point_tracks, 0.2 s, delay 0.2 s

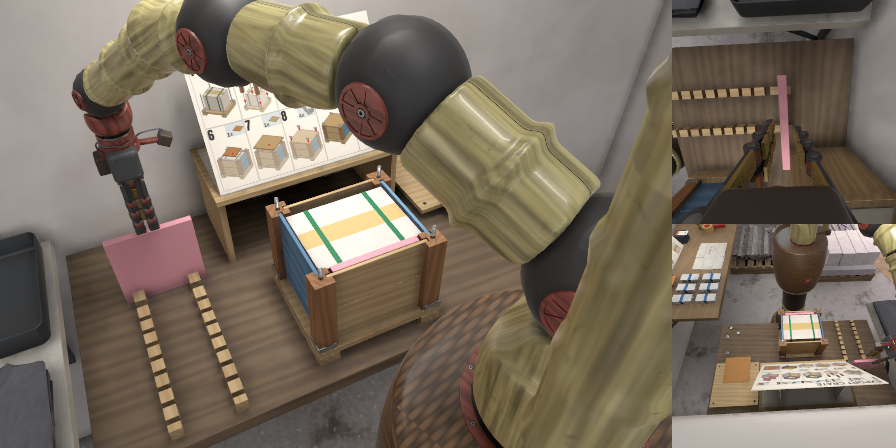R -382 -13 1082, 2 74 67, -43 -60 68, 29. Base. Camera 917, -3 -74 -67
0: (126.0, 167.5, 1.001)
1: (145.2, 223.6, 1.065)
2: (140.6, 209.1, 1.098)
base: (0.000, 0.000, 0.000)

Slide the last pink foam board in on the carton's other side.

0: (129.2, 177.4, 1.017)
1: (147.2, 229.3, 1.087)
2: (144.2, 220.2, 1.108)
